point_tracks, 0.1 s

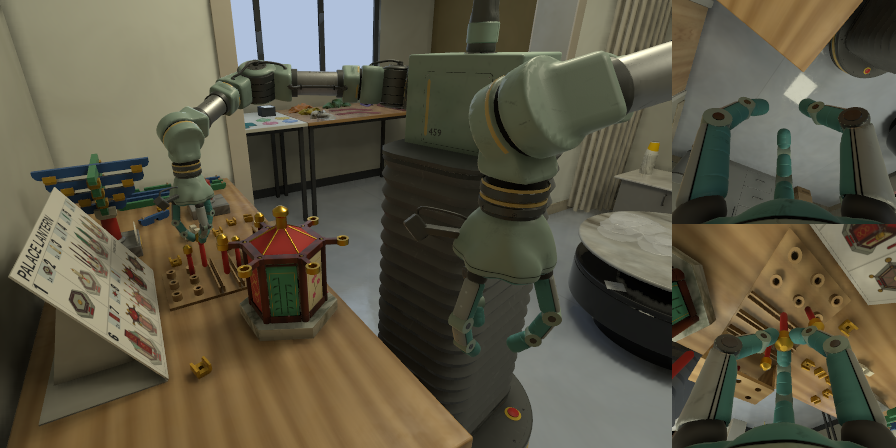R -323 27 912, 2 91 42, -62 -31 72, 14, tips 0 -15 146, 13 8 146, -13 8 146. L 170 121 430, 2 91 41, -9 -41 91, 40, tips 0 28 146, 24 -14 146, -24 -14 146. Base. Camera 532, -2 -91 -41
0: (189.6, 186.3, 0.862)
1: (201.3, 236.8, 0.899)
2: (195.9, 231.9, 0.924)
3: (0.000, -0.015, 0.146)
4: (0.013, 0.008, 0.146)
5: (-0.013, 0.008, 0.146)
10: (504.4, 235.3, 0.380)
11: (476.0, 314.9, 0.457)
12: (500.1, 350.5, 0.403)
13: (0.000, 0.028, 0.146)
14: (0.024, -0.014, 0.146)
15: (-0.024, -0.014, 0.146)
base: (0.000, 0.000, 0.000)

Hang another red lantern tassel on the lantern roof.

0: (192.5, 156.6, 0.833)
1: (205.5, 210.7, 0.867)
2: (198.2, 205.0, 0.900)
3: (0.000, 0.014, 0.127)
4: (-0.021, -0.012, 0.115)
5: (0.021, -0.013, 0.116)
10: (504.7, 235.1, 0.380)
11: (476.0, 314.6, 0.457)
12: (500.3, 350.5, 0.403)
14: (0.025, -0.015, 0.146)
